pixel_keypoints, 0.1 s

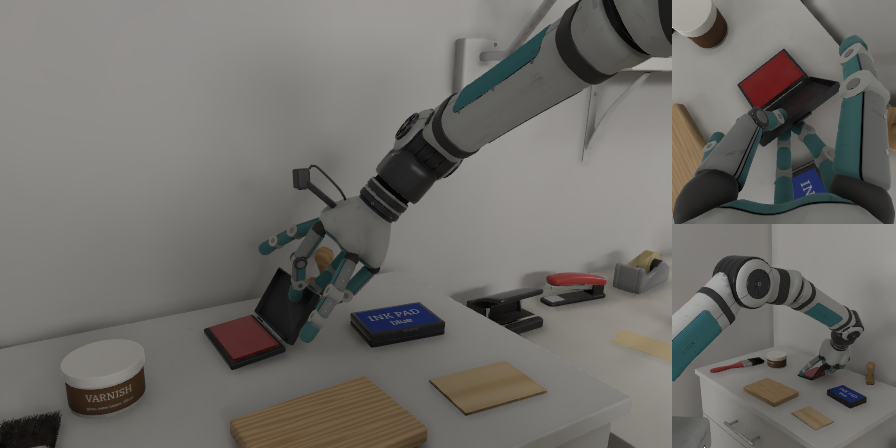R -44 92 708, -63 75 18, 68 43 59, 3, tips 0 -7 146, 91 -30 145, 7 9 146, -6 9 146, -90 -29 145. Camera 1202, 0 -96 -27

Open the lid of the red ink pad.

R524501502460600503471607499t500510494i501501500m494492495r505493495l500500500
